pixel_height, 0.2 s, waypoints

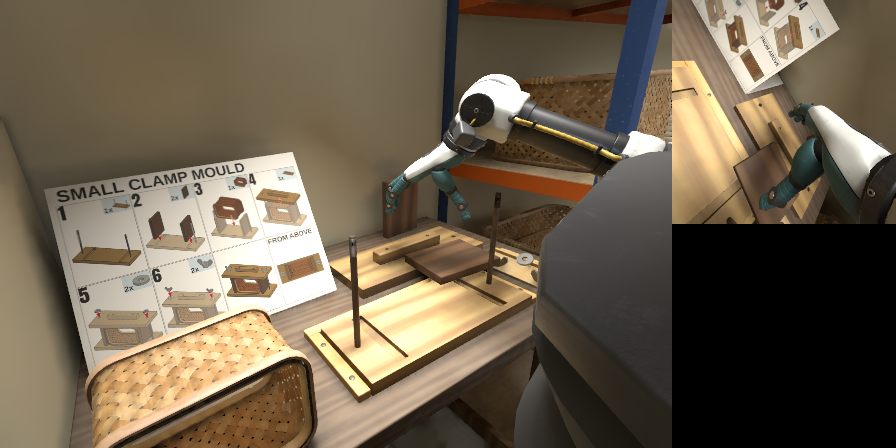R 155 228 618, 7 100 6, -85 3 52, 96, tips 15 -24 116, 21 119 116, 4 119 117, -13 120 114, -29 116 93. Base. Camera 379, -2 36 93, 100 6 0

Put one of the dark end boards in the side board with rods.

R425221134505520500500t500500500i500500500m500500500r500499500 B500500500
